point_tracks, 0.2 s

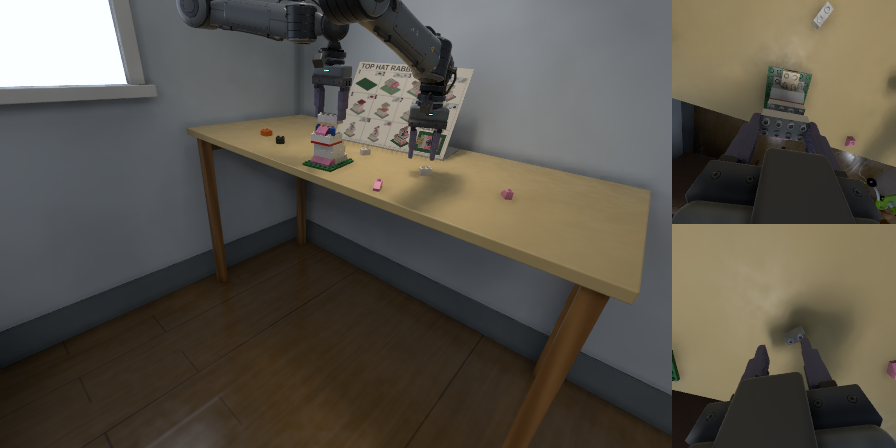R 232 -189 889, -5 89 45, 98 12 -13, 46. L -15 -303 901, -5 89 46, 84 29 -46, 62. Base. Camera 1026, 5 -89 -46
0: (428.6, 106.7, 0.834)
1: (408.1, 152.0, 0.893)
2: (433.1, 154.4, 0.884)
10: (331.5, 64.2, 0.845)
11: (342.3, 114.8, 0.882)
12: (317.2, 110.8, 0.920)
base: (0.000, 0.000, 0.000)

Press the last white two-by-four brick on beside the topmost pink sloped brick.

0: (434.8, 109.9, 0.838)
1: (414.7, 155.8, 0.888)
2: (438.3, 156.5, 0.895)
10: (331.9, 64.7, 0.844)
11: (341.2, 115.1, 0.882)
12: (319.1, 111.6, 0.916)
